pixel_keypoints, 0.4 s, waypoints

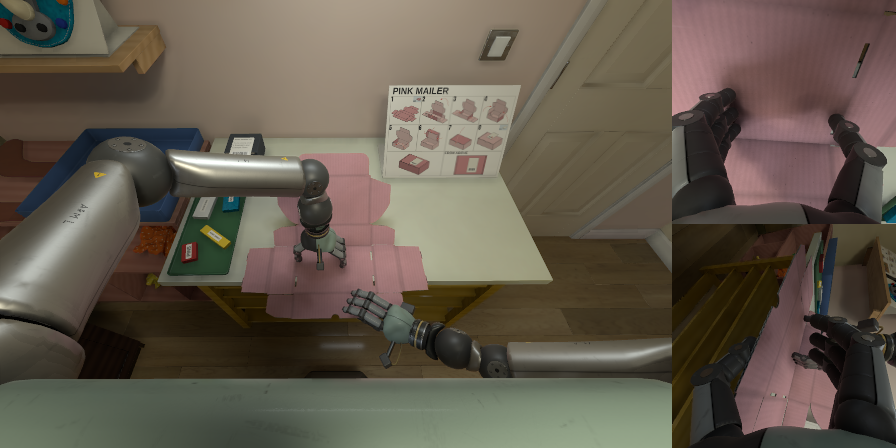R 54 218 681, -81 -16 56, -32 -67 -67, 59, tips 0 -39 145, 23 37 146, 0 38 146, -23 37 146. L -44 97 776, 1 57 82, -100 2 0, 107, tips 0 63 145, 23 -61 146, 0 -61 146, -23 -61 146. Base. Head 0 55. Camera 711, 0 -57 -82

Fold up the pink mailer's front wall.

R566617457525615468512590464t500499500i500500500m500500500r500500500 L481519513465552511503551511t500494501i500501501m500499500r500500501 B500500500 E499500
